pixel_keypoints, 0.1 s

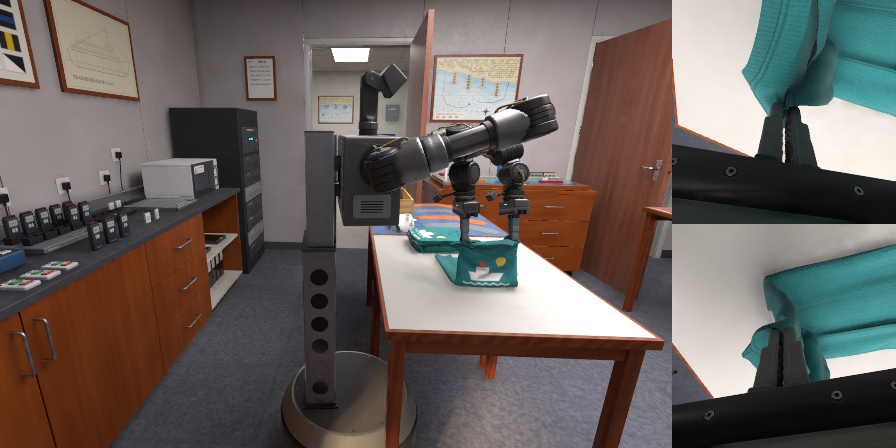R 427 41 1132, 8 98 19, 3 -19 98, 2. L 588 42 1131, -1 100 -1, 2 1 100, 5. Base. Camera 509, 0 -96 -27

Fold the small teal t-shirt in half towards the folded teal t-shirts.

R626464496629519491626516500 L676464493674518489677519497 B500500504
